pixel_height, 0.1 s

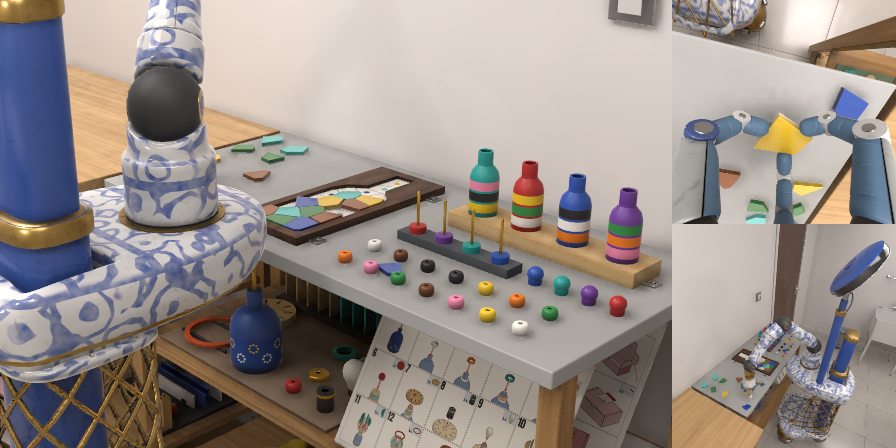R -324 669 2018, 0 100 1, -43 -1 90, 38, tips 0 -26 133, 23 13 132, -24 14 132. Base. Camera 708, 0 36 93, 100 0 0

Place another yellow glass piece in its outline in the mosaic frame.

R197166041501536501485t500502499i498499499m503498499 B500500500
